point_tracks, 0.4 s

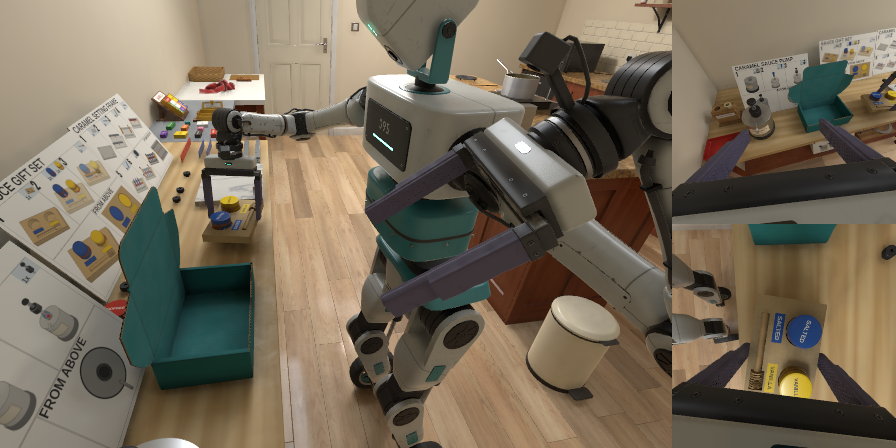R -288 -28 1014, -4 92 38, -100 -4 -1, 123. L 53 26 364, -80 50 32, -4 -58 81, 128. Base. Camera 1450, 4 -84 -54
0: (230.8, 172.2, 0.968)
1: (259.1, 214.2, 1.014)
2: (208.9, 212.5, 1.013)
10: (497.4, 186.0, 0.326)
11: (376.7, 209.0, 0.425)
12: (399.5, 303.9, 0.304)
base: (0.000, 0.000, 0.000)

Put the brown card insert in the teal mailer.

0: (225.1, 170.6, 0.888)
1: (254.8, 215.6, 0.937)
2: (203.6, 214.9, 0.932)
10: (497.7, 186.3, 0.326)
11: (376.9, 209.1, 0.425)
12: (399.8, 304.2, 0.304)
